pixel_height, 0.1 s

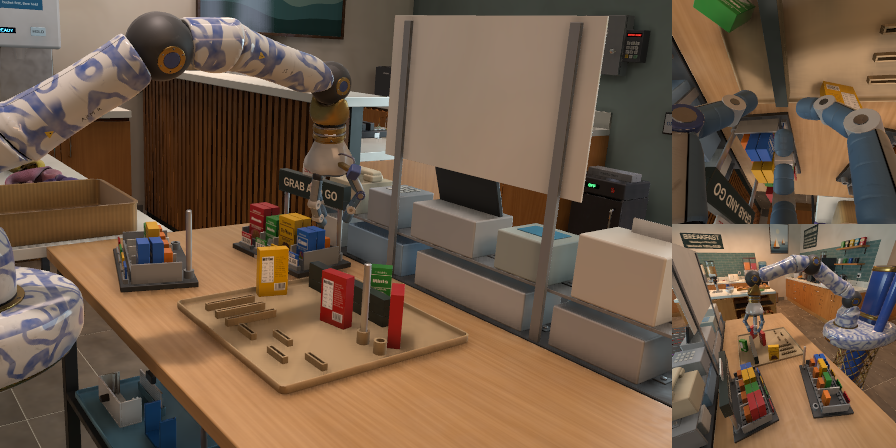R 2 317 1274, 3 99 16, -100 3 0, 35, tips 0 -34 147, 18 10 146, -19 10 147. Base. Camera 491, 1 25 97, 100 -5 0

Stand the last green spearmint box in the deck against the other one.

R356230148503507498501t500500500i500500500m500500500
